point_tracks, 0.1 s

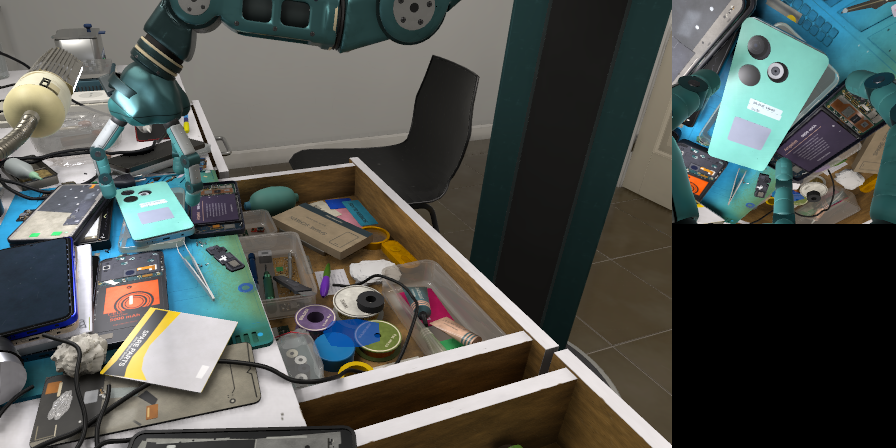R -246 -59 698, -4 88 47, 91 -16 38, 115, tips 0 -67 152, 56 33 153, -57 33 153. Camera 425, 1 -88 -48
0: (148.3, 95.3, 0.642)
1: (107.7, 187.2, 0.672)
2: (208.3, 175.2, 0.723)
3: (0.000, -0.067, 0.152)
4: (0.056, 0.033, 0.153)
5: (-0.057, 0.033, 0.153)

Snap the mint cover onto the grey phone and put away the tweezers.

0: (147.6, 96.0, 0.640)
1: (109.2, 188.0, 0.672)
2: (206.1, 176.2, 0.720)
3: (0.000, -0.061, 0.152)
4: (0.052, 0.031, 0.153)
5: (-0.053, 0.031, 0.153)
